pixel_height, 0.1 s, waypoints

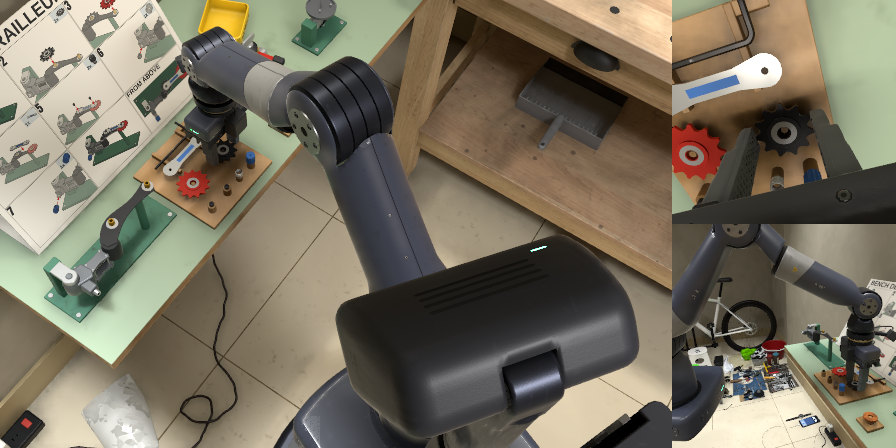R -126 1112 761, 0 100 -1, 55 0 83, 45. Base. Camera 1147, 5 87 49, 100 -6 0

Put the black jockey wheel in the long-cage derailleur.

R203136096500499499493 B501500500
